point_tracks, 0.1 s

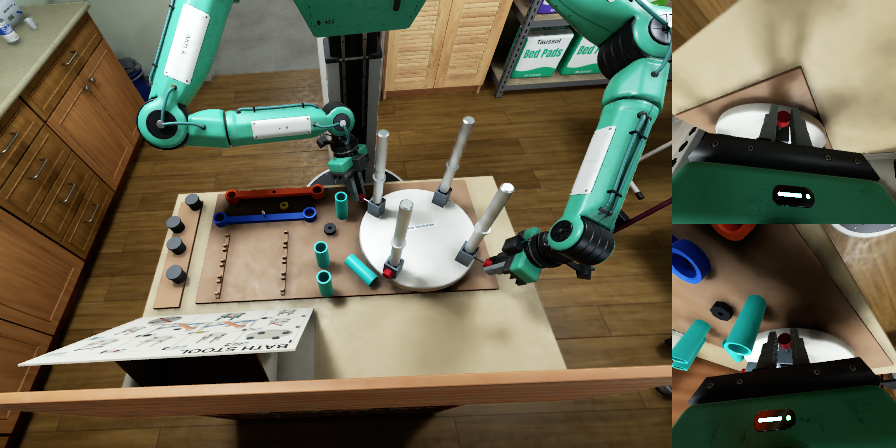R 59 -81 882, 27 80 53, 59 -57 57, 19. L 361 96 750, -29 32 90, -55 72 -43, 18. Base. Camera 766, -5 -54 -84
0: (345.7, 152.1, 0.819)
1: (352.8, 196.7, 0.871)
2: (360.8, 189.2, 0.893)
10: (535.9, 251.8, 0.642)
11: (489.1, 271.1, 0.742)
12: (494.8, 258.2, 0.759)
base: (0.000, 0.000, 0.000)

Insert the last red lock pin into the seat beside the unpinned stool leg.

0: (347.4, 153.5, 0.816)
1: (357.2, 196.3, 0.873)
2: (361.2, 192.4, 0.884)
10: (532.5, 251.4, 0.645)
11: (486.9, 266.7, 0.749)
12: (490.0, 260.1, 0.757)
